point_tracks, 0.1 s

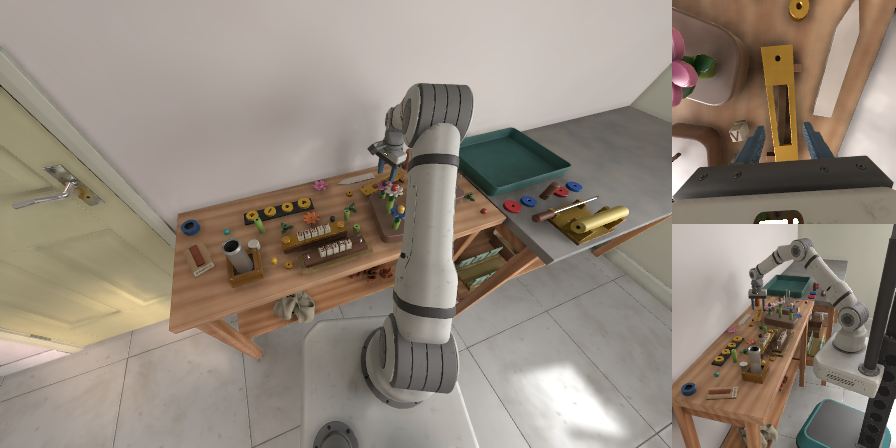R 197 -193 905, 0 61 79, -57 -65 50, 54. Base. Camera 647, 0 -61 -79
0: (390.8, 147.4, 0.810)
1: (391.4, 179.2, 0.887)
2: (378.7, 168.9, 0.924)
base: (0.000, 0.000, 0.000)

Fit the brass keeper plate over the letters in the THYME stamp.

0: (390.2, 148.9, 0.814)
1: (390.9, 180.3, 0.890)
2: (378.2, 170.1, 0.927)
